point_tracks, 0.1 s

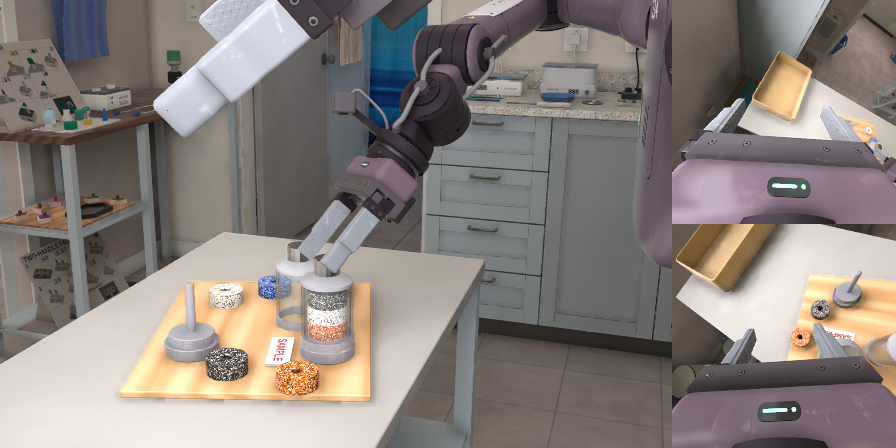R -16 32 929, -62 78 -11, -30 -11 95, 83. L -62 -82 411, -76 55 35, 2 -51 86, 110. Base. Camera 463, 0 -96 -28
0: (386.9, 168.2, 0.941)
1: (334.6, 258.8, 0.880)
2: (308.4, 245.9, 0.978)
10: (401.7, -114.6, 0.369)
11: (227.3, 15.3, 0.467)
12: (186.3, 106.8, 0.355)
base: (0.000, 0.000, 0.000)

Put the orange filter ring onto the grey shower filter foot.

0: (380.3, 172.3, 0.930)
1: (319.9, 265.6, 0.882)
2: (309.2, 251.2, 0.980)
10: (402.0, -114.6, 0.369)
11: (227.6, 15.3, 0.467)
12: (186.5, 106.7, 0.355)
